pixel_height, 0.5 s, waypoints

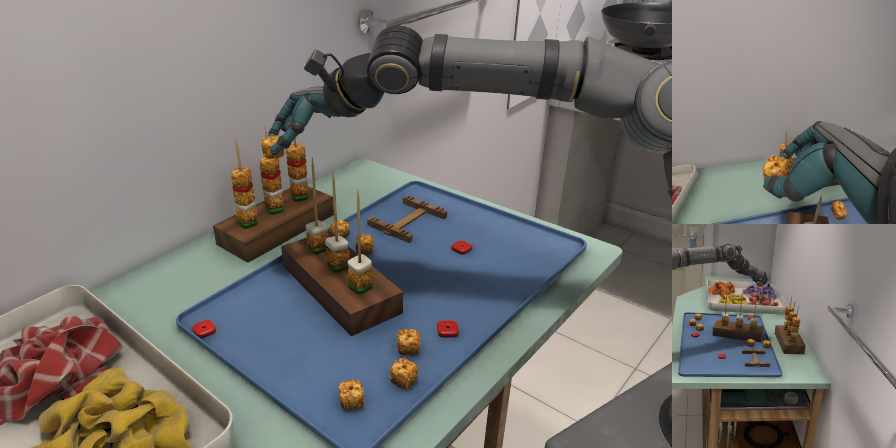R -102 337 797, -67 71 -21, -29 1 96, 13, tips 13 21 104, 12 56 105, 5 37 53. Base. Camera 578, -2 51 86, 100 5 0

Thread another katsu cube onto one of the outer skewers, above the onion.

R314125245500472500487t501513497i502488497m500500500 B500500500
